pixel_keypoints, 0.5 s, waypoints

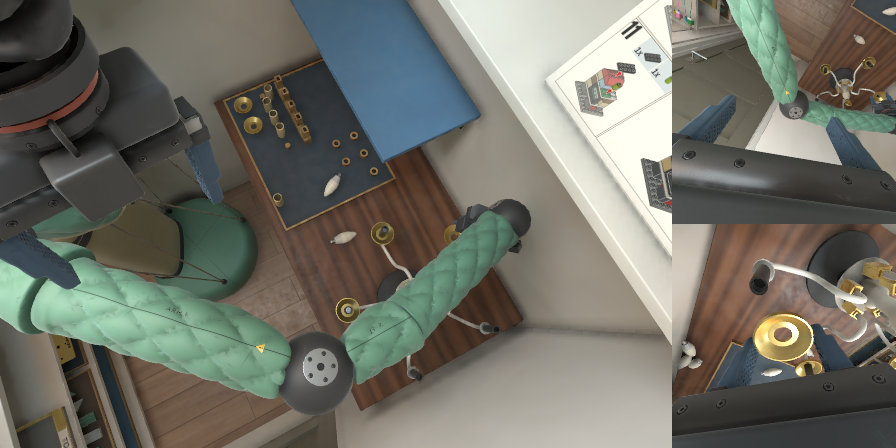R 314 32 971, -21 19 96, -29 92 -25, 64. L -151 1 288, -5 51 86, 76 -54 36, 110. Base. Camera 1215, 2 -24 -97

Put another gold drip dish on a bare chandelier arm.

R653502509629495507623535509 L206321499378440499217575499 B500500500
